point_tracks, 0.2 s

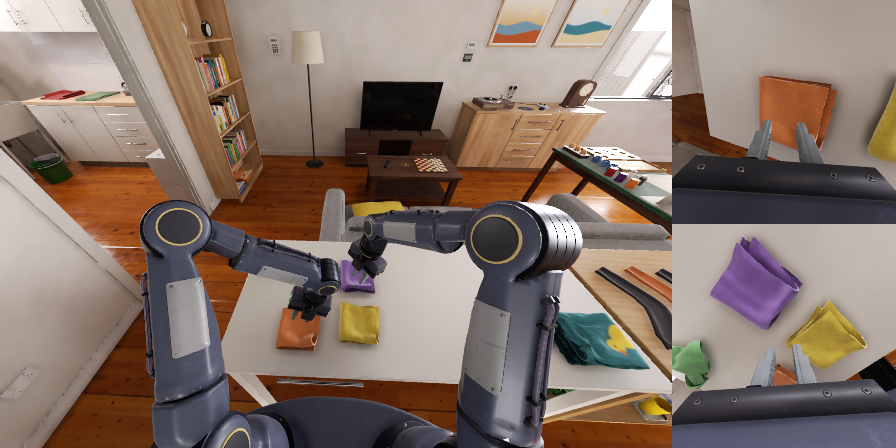R 74 169 721, -18 73 66, 62 60 -50, 22. L -106 280 679, -36 69 63, 93 30 21, 32. Base. Camera 1594, 0 -75 -66
0: (368.3, 251.4, 0.642)
1: (353.5, 270.9, 0.732)
2: (362.4, 280.4, 0.710)
10: (311.9, 296.3, 0.604)
11: (308.1, 317.2, 0.685)
12: (291.7, 313.5, 0.674)
base: (0.000, 0.000, 0.000)

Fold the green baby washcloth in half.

0: (368.4, 251.4, 0.642)
1: (353.6, 270.9, 0.732)
2: (362.5, 280.4, 0.711)
10: (306.4, 291.8, 0.600)
11: (305.5, 312.8, 0.683)
12: (288.8, 309.5, 0.674)
